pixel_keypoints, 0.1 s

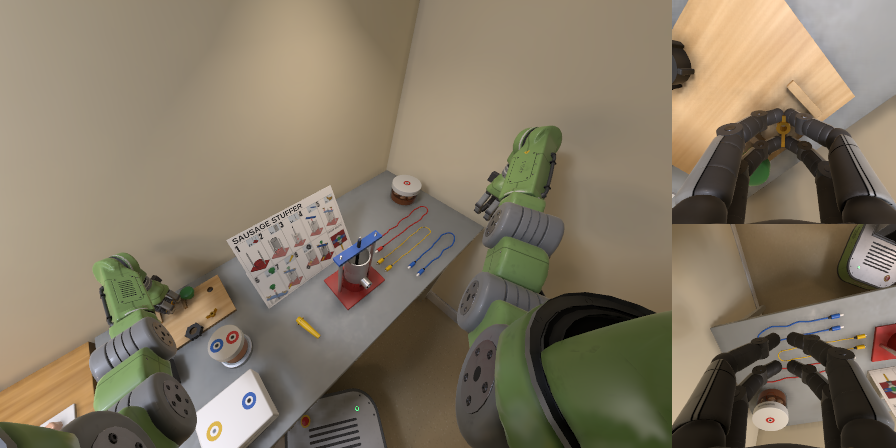R 507 -38 757, 0 66 75, -87 36 -33, 6, tips 18 -11 146, 18 11 147, -18 11 146, -18 -11 146. L -590 291 793, 1 66 75, -100 -6 6, 0, tips 19 7 146, 18 -8 146, -18 -8 146, -18 7 147. Base. Camera 821, 0 -66 -75

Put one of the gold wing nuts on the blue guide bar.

R668440500652479502645485498t500500500i500500500m500501500r500500500 L312598494t500488494i500519490m500520490r500480489 B500500500
